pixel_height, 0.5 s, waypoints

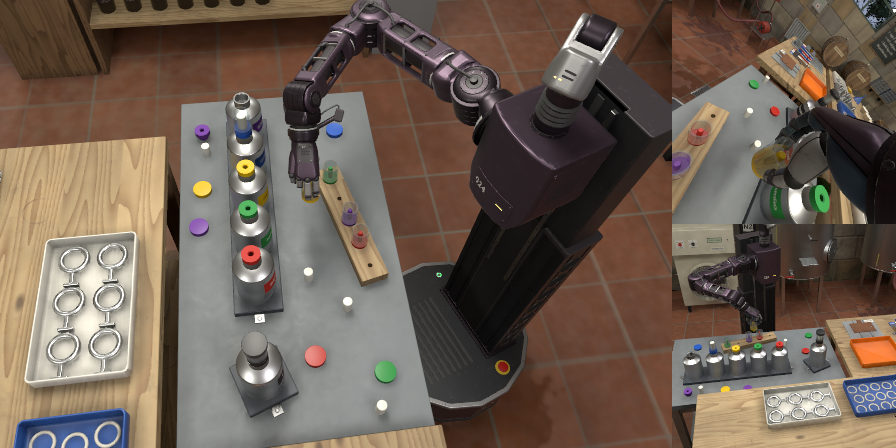R -19 1012 722, 1 100 0, 7 0 -100, 34, tips 13 11 104, 20 57 106, 5 58 106, -8 36 47, -18 35 43. Base. Camera 1250, 3 85 53, 100 -4 0

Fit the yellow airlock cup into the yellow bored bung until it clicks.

R248147272500550500485t501517497i499492498m500491497r500500500l500500500
